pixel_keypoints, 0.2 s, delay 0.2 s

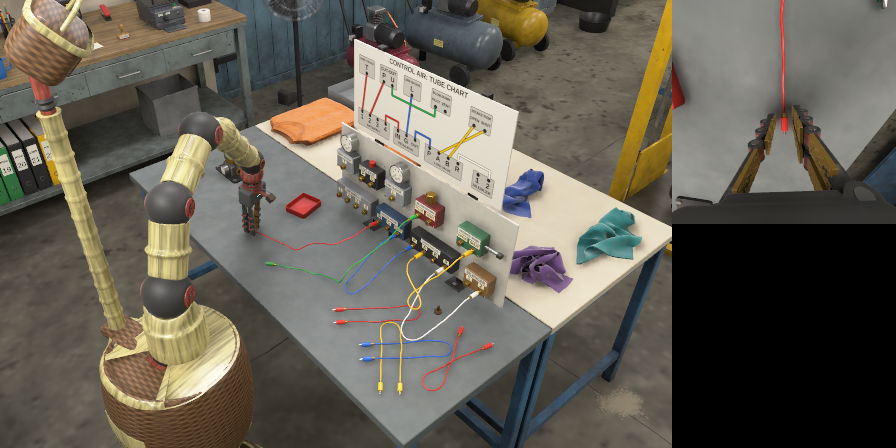R -292 7 2224, -7 76 65, -52 53 -67, 26. Base. Camera 1394, -2 -79 -61

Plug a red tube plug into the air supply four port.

R416464501
